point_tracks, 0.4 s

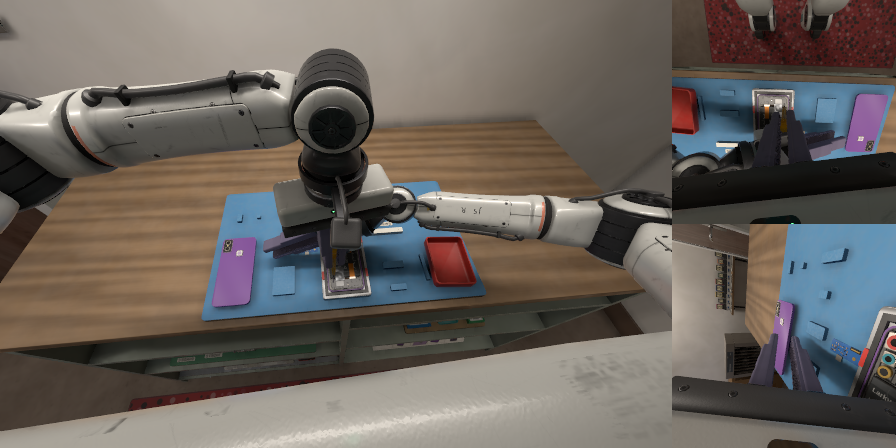R -125 50 519, -90 32 31, 43 50 75, 20. L -4 54 415, 0 58 81, -96 22 -16, 10. Base. Head -8 54. Camera 506, 0 -58 -81
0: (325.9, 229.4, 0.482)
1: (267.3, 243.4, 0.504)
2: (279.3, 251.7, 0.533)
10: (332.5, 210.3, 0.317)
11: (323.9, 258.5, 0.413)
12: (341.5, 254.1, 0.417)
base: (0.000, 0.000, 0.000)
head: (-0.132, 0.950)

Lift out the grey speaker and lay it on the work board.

0: (326.0, 229.3, 0.482)
1: (267.4, 243.4, 0.503)
2: (279.4, 251.7, 0.533)
10: (331.5, 209.1, 0.319)
11: (327.5, 251.7, 0.420)
12: (336.8, 258.7, 0.412)
head: (-0.134, 0.949)
